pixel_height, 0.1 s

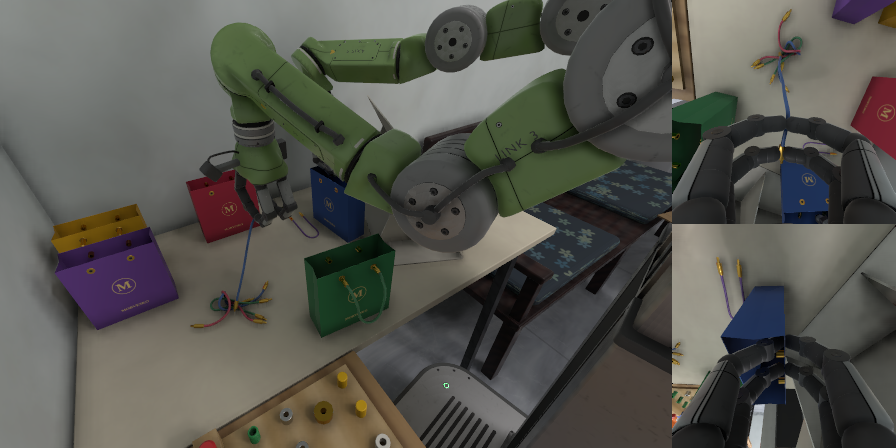R -4 368 727, 20 95 -24, 77 0 64, 0, tips 19 -6 146, 18 7 146, -18 6 146, -18 -6 146. L -129 329 473, -4 100 6, -65 -7 75, 0, tips 18 8 131, 18 -5 131, -18 -11 130, -18 7 130. Base. Camera 509, -1 59 81, 100 2 0

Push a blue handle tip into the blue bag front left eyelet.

R336170140t500515492i500478488m500479489r500519490 L284198183503499502500t500486490i500520484m500519488r500482487 B500500500
